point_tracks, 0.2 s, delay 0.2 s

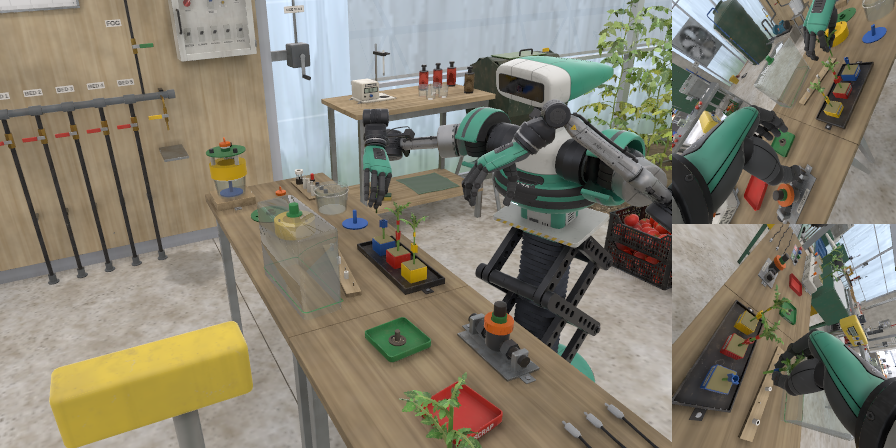R 107 -70 1473, -20 91 37, 22 40 -89, 21, tips 19 37 124, 21 55 125, 4 93 125, -12 94 122, -27 95 107. L 337 -56 1192, -1 92 38, 98 8 -17, 58, tips 15 -10 125, 21 -83 126, 4 -83 126, -12 -84 122, -28 -85 109. Base. Camera 743, -5 -91 -42
0: (384.8, 154.9, 1.430)
1: (372.4, 194.4, 1.492)
2: (376.6, 199.9, 1.455)
3: (0.019, 0.037, 0.124)
4: (0.021, 0.055, 0.125)
5: (0.004, 0.093, 0.125)
6: (-0.012, 0.094, 0.122)
7: (-0.027, 0.095, 0.107)
10: (495.4, 144.2, 1.146)
11: (506.9, 199.0, 1.185)
12: (470.5, 196.4, 1.199)
13: (0.015, -0.010, 0.125)
14: (0.021, -0.083, 0.126)
15: (0.004, -0.083, 0.126)
16: (-0.012, -0.084, 0.122)
17: (-0.028, -0.085, 0.109)
base: (0.000, 0.000, 0.000)

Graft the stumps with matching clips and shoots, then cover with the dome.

0: (390.6, 156.7, 1.457)
1: (379.2, 196.1, 1.515)
2: (381.3, 199.7, 1.491)
3: (0.021, 0.046, 0.121)
4: (0.021, 0.047, 0.122)
17: (-0.028, -0.086, 0.109)
